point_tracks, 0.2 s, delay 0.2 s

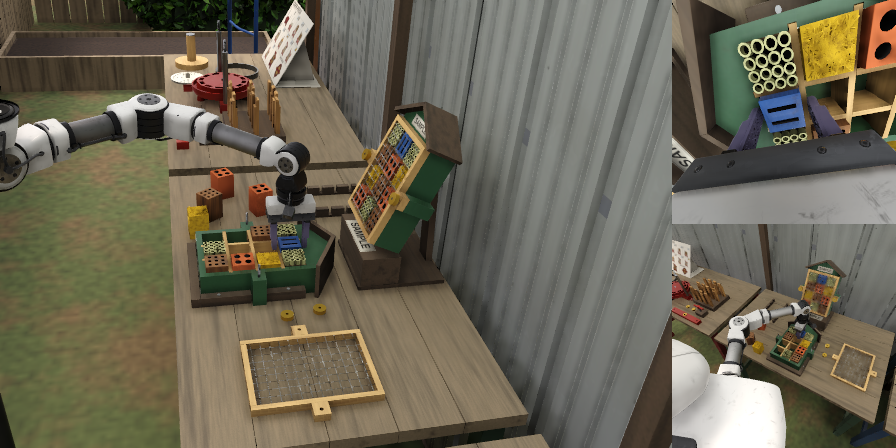R -113 46 1665, -7 86 51, -97 6 -23, 62. Base. Camera 1730, 6 -86 -51
0: (289.8, 198.4, 1.604)
1: (304.9, 240.7, 1.674)
2: (271.2, 242.9, 1.655)
base: (0.000, 0.000, 0.000)

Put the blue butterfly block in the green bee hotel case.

0: (290.0, 198.4, 1.606)
1: (305.2, 240.6, 1.677)
2: (271.4, 242.9, 1.658)
